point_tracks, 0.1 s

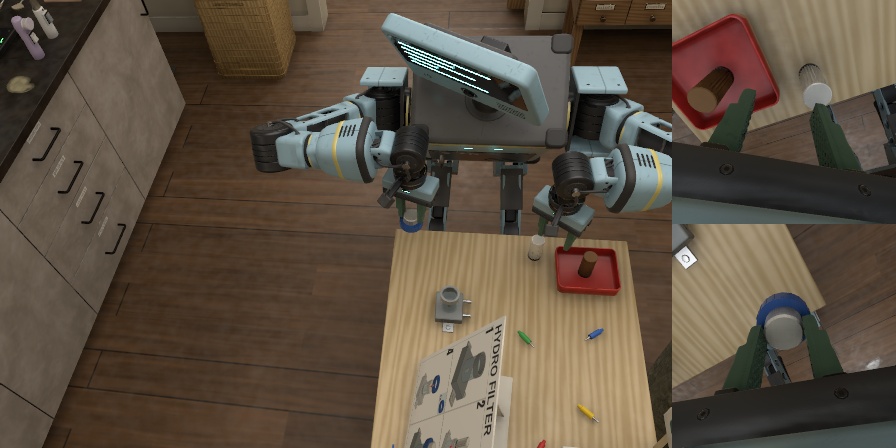R 169 -23 1354, 12 59 80, -88 -30 35, 35. L 480 29 1324, 13 58 80, -72 -50 48, 52. Base. Camera 1235, -12 -58 -80
0: (409.5, 177.7, 1.259)
1: (421.8, 216.3, 1.345)
2: (399.1, 209.0, 1.364)
10: (563.6, 202.8, 1.227)
11: (539.8, 227.8, 1.341)
12: (569.0, 244.6, 1.307)
base: (0.000, 0.000, 0.000)

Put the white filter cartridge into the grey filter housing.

0: (409.5, 177.6, 1.258)
1: (414.7, 213.9, 1.350)
2: (406.2, 211.2, 1.358)
10: (549.3, 199.0, 1.242)
11: (526.8, 224.0, 1.356)
12: (555.3, 240.6, 1.321)
